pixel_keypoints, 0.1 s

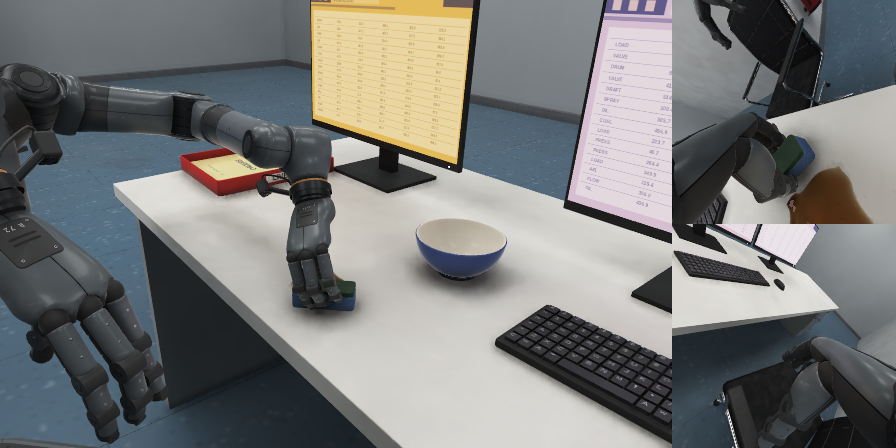R -196 117 420, 0 91 41, 88 19 -42, 96, tips 17 -13 122, 29 106 123, 6 107 125, -18 107 121. L -25 102 812, 29 89 35, 16 -41 90, 33, tips 16 -25 123, 26 -74 125, 6 -74 124, -15 -73 121. Camera 447, 0 -91 -41

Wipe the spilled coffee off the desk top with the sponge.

R228516504212685503311753504 L462495526488587518484605536t501490498i500507499m500503499r499503500
